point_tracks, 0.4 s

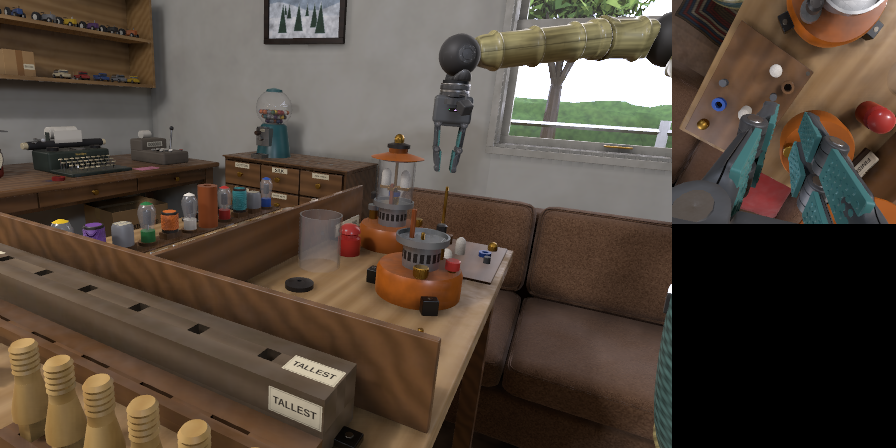R 250 -140 1012, -6 96 27, -98 -11 16, 23. Camera 358, 5 -96 -27
0: (451.5, 107.7, 0.979)
1: (453.9, 162.7, 1.009)
2: (434.8, 161.0, 1.016)

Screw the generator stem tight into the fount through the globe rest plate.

0: (455.1, 121.9, 1.037)
1: (457.3, 173.5, 1.067)
2: (439.3, 171.9, 1.074)
